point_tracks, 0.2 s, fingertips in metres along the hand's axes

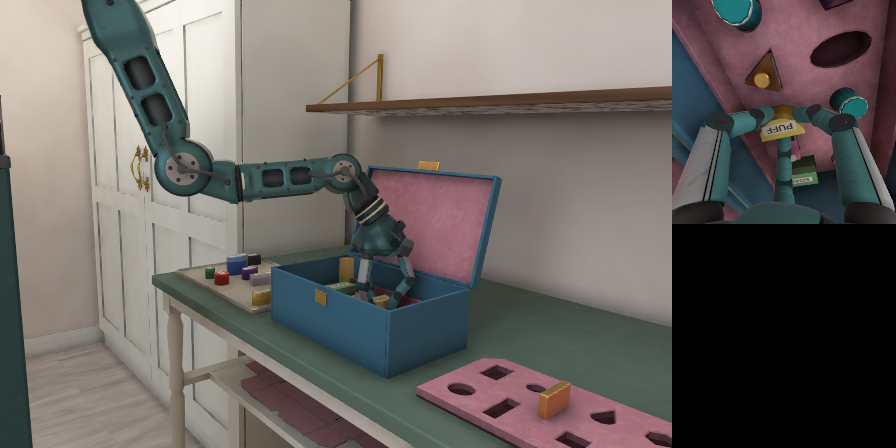R 77 142 945, -1 99 17, -99 -3 11, 28, tips 0 -23 152, 18 10 152, -20 12 152. Base. Camera 349, 2 -99 -17
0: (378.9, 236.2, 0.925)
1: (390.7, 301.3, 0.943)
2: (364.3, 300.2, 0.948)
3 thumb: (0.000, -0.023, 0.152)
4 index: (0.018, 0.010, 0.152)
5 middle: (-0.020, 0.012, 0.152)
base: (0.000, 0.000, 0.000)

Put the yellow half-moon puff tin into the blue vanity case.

3 thumb: (0.000, -0.024, 0.152)
4 index: (0.019, 0.010, 0.152)
5 middle: (-0.021, 0.012, 0.152)
base: (0.000, 0.000, 0.001)
